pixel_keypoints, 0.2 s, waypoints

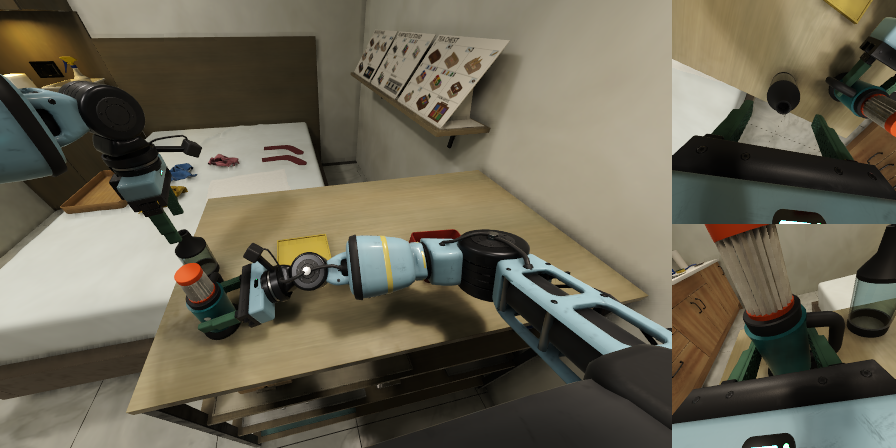R -241 163 432, -94 35 2, -23 -65 73, 61. L -326 -3 453, 0 74 67, 43 61 -67, 83. Base. Camera 468, 0 -74 -67

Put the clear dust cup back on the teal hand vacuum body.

R433592500372649512378601489 L307422512340525511343479510 B500500500
